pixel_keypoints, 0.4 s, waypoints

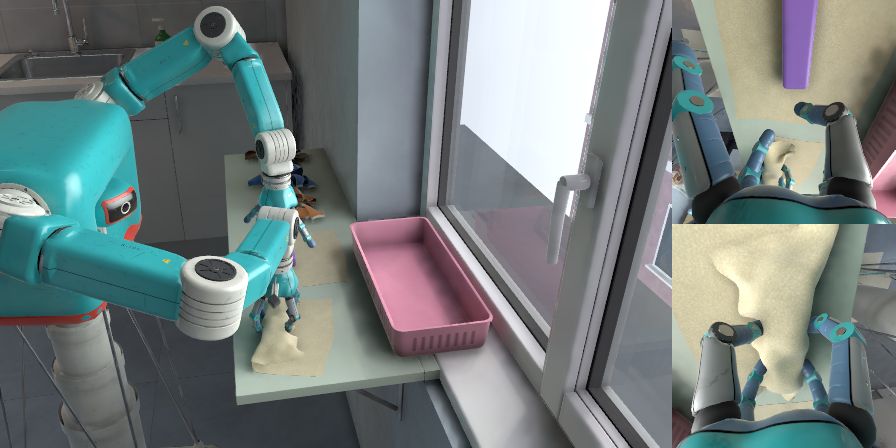R -121 192 1225, -6 88 46, -73 -36 58, 55, tips 0 -33 123, 37 0 123, 0 35 122, -34 0 123. L -128 27 1385, 0 88 47, 57 -38 73, 35, tips 0 24 123, 96 0 109, 0 -24 123, -92 0 112. Base. Camera 768, -1 -88 -47

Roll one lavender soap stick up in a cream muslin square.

R454566501452652504432627494t500517494i472500490m500475491r526500490 L441444500451508502434524498t500500501i500500501m500499500r496500496 B500500500
